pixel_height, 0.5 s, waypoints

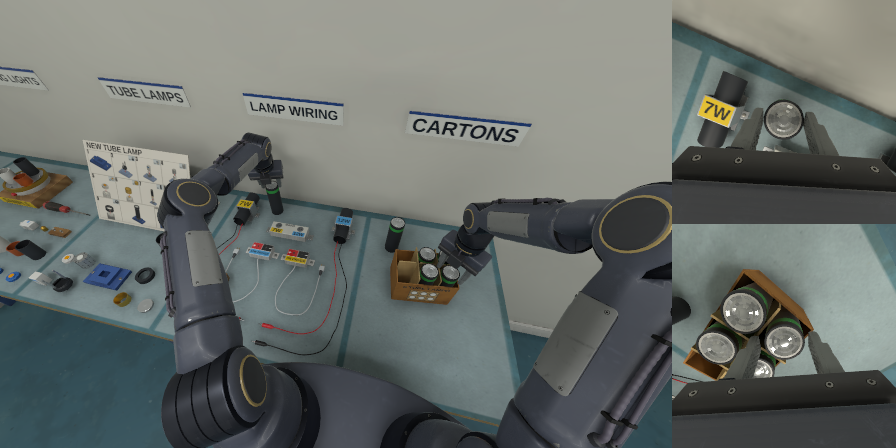R 320 651 375, 0 100 0, 64 -1 -77, 58. L -238 654 741, -3 94 34, 100 0 10, 49. Base. Camera 799, 0 77 64, 100 0 0

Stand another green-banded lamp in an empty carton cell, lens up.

R451269155501500501500 L270181155500501500493 B500500500
